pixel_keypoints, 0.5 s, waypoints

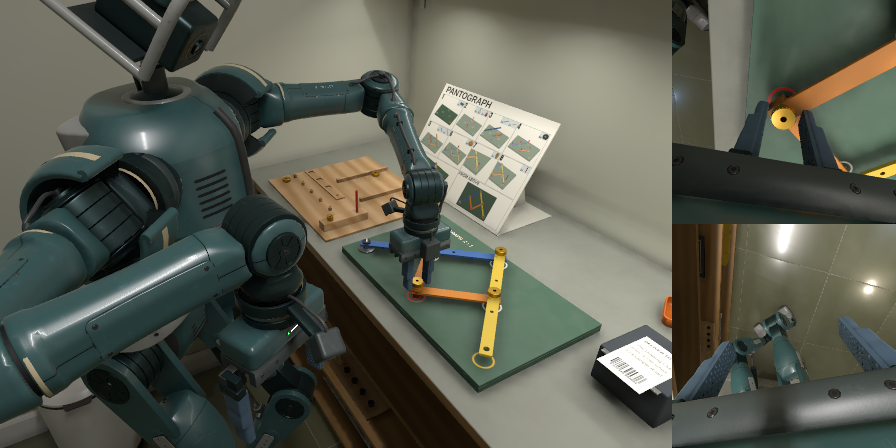R -60 188 554, 2 85 52, -58 44 -69, 110. L 164 113 992, 3 86 52, 90 -24 35, 34. Base. Camera 676, -3 -86 -52

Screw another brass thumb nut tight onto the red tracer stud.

L583506500581570513578594487 B500500500
